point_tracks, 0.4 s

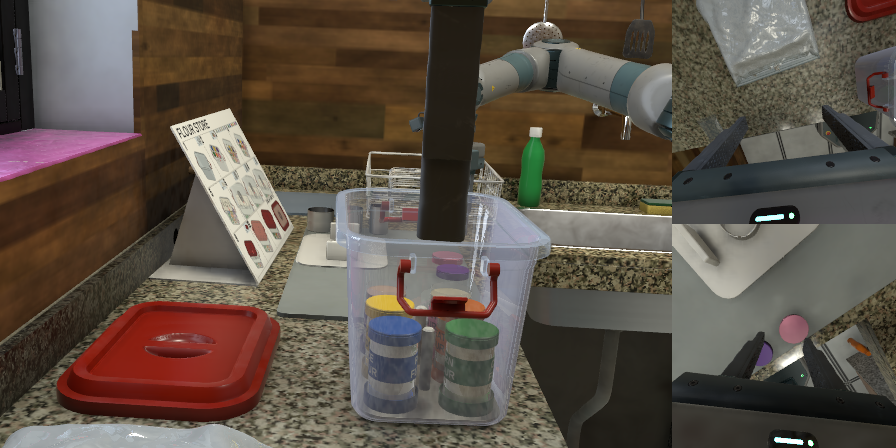R 212 14 1378, -4 97 22, 74 -12 67, 66. L 66 -19 452, -4 97 23, 14 -22 96, 128. Base. Camera 392, 4 -97 -23
0: (452.1, 167.3, 1.352)
1: (432.4, 233.2, 1.350)
2: (461.4, 227.4, 1.407)
10: (456.5, -9.3, 0.425)
11: (441.6, 174.3, 0.524)
12: (440.9, 218.7, 0.381)
base: (0.000, 0.000, 0.000)

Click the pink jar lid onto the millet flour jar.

0: (453.4, 172.6, 1.373)
1: (433.9, 237.5, 1.372)
2: (462.4, 231.4, 1.429)
10: (456.3, -9.6, 0.425)
11: (441.5, 174.1, 0.524)
12: (440.7, 218.4, 0.381)
